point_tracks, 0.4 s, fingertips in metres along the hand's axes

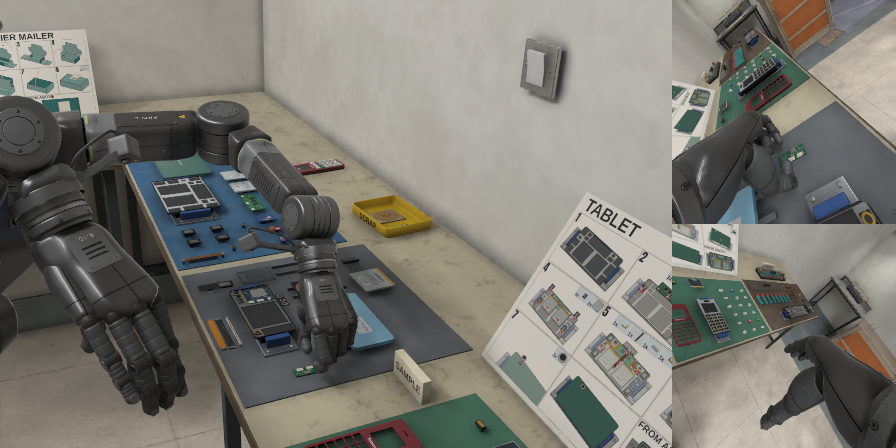R -192 130 650, -3 91 42, 82 26 -52, 96, tips 15 -12 123, 21 106 124, 4 106 125, -13 107 122, -28 104 102. L -35 211 1056, -10 92 39, -37 -40 84, 15, tips 17 -26 106, 17 -67 107, 7 -44 74, -10 -40 66, -21 -39 60. Base. Camera 647, 2 -91 -42
0: (115.2, 247.7, 0.600)
1: (89.5, 341.0, 0.680)
2: (172.2, 386.5, 0.620)
3 thumb: (0.015, -0.012, 0.123)
4 index: (0.021, 0.106, 0.124)
5 middle: (0.004, 0.106, 0.125)
6 ring: (-0.013, 0.107, 0.122)
7 little: (-0.028, 0.104, 0.102)
10: (319.5, 292.8, 1.010)
11: (308.1, 356.0, 1.071)
12: (315.9, 368.9, 1.042)
13 thumb: (0.017, -0.026, 0.106)
14 index: (0.017, -0.067, 0.107)
15 middle: (0.007, -0.044, 0.074)
16 ring: (-0.010, -0.040, 0.066)
17 little: (-0.021, -0.039, 0.060)
base: (0.000, 0.000, 0.000)

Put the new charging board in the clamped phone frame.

0: (115.5, 248.2, 0.600)
1: (89.7, 341.4, 0.680)
2: (172.5, 387.1, 0.620)
10: (320.3, 292.4, 1.012)
11: (308.8, 355.5, 1.073)
12: (316.6, 368.3, 1.044)
15 middle: (0.006, -0.043, 0.073)
17 little: (-0.021, -0.039, 0.059)
